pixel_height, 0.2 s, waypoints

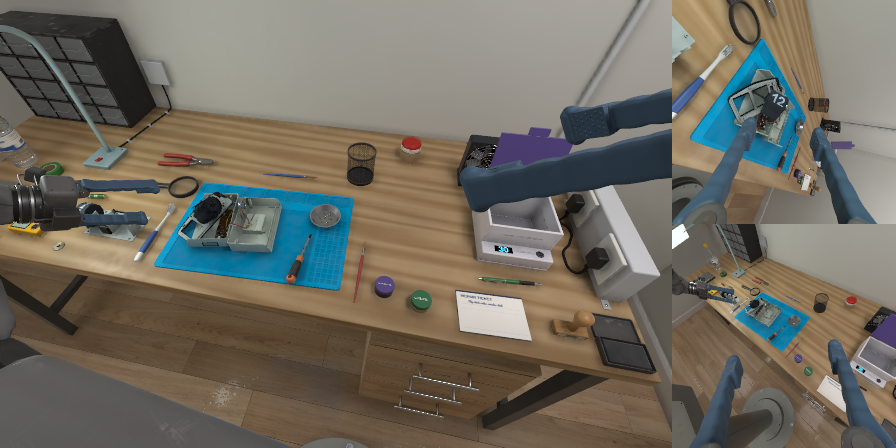R 161 159 214, -43 68 60, 80 -1 59, 124. L -402 478 472, 64 54 55, 55 -82 16, 80. Camera 643, 0 76 65, 100 0 0

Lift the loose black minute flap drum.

R533153484 L156202145507515515497
